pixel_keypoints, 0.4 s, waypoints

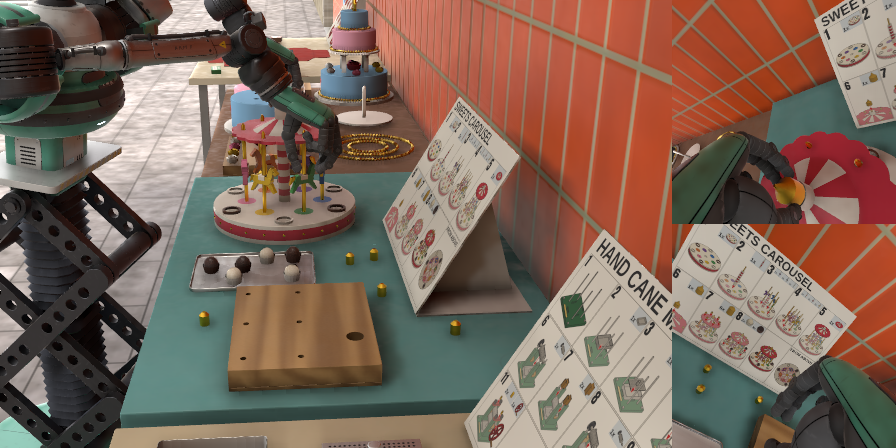R -36 -98 1300, 1 93 37, 100 -1 -1, 21, tips 13 20 124, 21 55 126, 7 57 125, -10 40 66, -22 39 59. L -114 -253 1603, -1 93 37, -85 19 -49, 23, tips 15 -30 125, 24 -70 125, 6 -66 126, -10 -40 66, -22 -39 60. Base. Camera 573, -1 -93 -37

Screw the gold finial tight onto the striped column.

R476302500466410500488410500t500500500i500500500m500500500r500500500l501500500 L443224500438312507449314492t502482494i499512498m500511496r500500497l501499497 B500500499
